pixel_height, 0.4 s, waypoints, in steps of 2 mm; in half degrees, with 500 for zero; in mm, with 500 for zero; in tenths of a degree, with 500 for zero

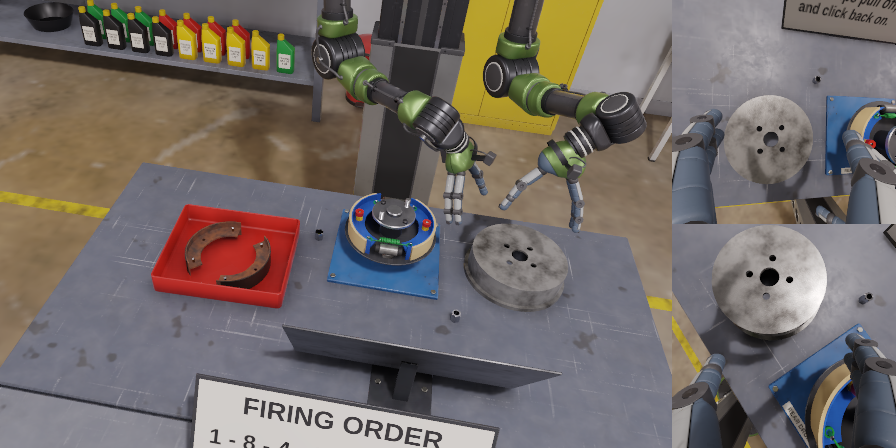R 365 829 1009, 31 90 -30, -61 -5 -79, 126, tips 0 -75 145, 12 74 147, -12 74 146. L 475 750 891, -18 92 -34, -97 -11 22, 126, tips 0 75 145, 12 -74 146, -12 -74 146. Base. Camera 1821, 5 67 74, 100 -7 0

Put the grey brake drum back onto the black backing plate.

R483216476502519487500t500500500i500500500m500499500 L563238513572453518499t500500500i500500500m500500500
